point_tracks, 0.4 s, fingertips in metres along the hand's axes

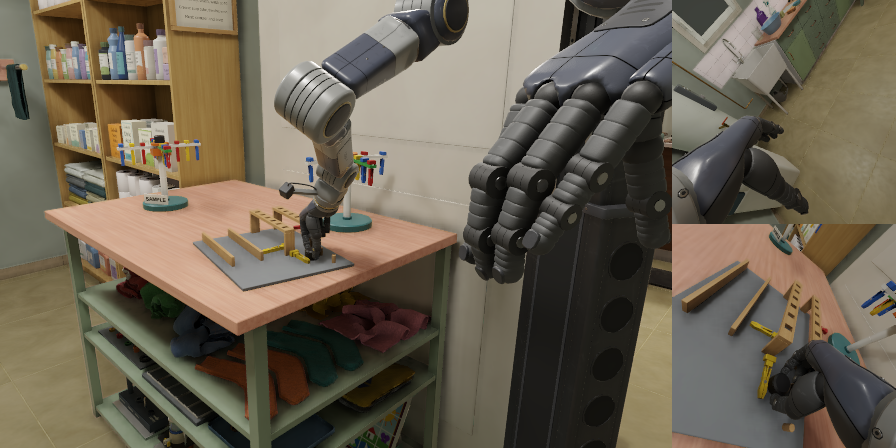R -57 62 1154, 0 96 28, -40 -26 88, 19, tips 15 24 125, 15 71 125, 6 44 75, -10 40 66, -21 39 60. L 135 8 280, 0 96 29, 96 -8 26, 96, tips 15 12 123, 21 -106 124, 4 -106 125, -13 -107 122, -28 -104 102. Base. Camera 1215, 0 -96 -28
0: (310.1, 199.6, 1.121)
1: (313.8, 251.8, 1.138)
2: (307.8, 246.8, 1.171)
3 thumb: (0.015, 0.024, 0.125)
4 index: (0.015, 0.071, 0.125)
5 middle: (0.006, 0.044, 0.075)
6 ring: (-0.010, 0.040, 0.066)
7 little: (-0.021, 0.039, 0.060)
10: (604.3, 8.3, 0.245)
11: (651.8, 228.1, 0.295)
12: (481.0, 245.2, 0.265)
13 thumb: (0.015, 0.012, 0.123)
14 index: (0.021, -0.106, 0.124)
15 middle: (0.004, -0.106, 0.125)
16 ring: (-0.013, -0.107, 0.122)
17 little: (-0.028, -0.104, 0.102)
base: (0.000, 0.000, 0.000)

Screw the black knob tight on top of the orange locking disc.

0: (310.1, 199.4, 1.120)
1: (312.4, 250.3, 1.145)
2: (309.3, 247.7, 1.163)
3 thumb: (0.015, 0.032, 0.123)
4 index: (0.016, 0.062, 0.124)
5 middle: (0.006, 0.044, 0.072)
6 ring: (-0.010, 0.040, 0.064)
7 little: (-0.021, 0.039, 0.058)
10: (604.5, 8.4, 0.245)
11: (651.9, 228.3, 0.295)
12: (481.1, 245.2, 0.265)
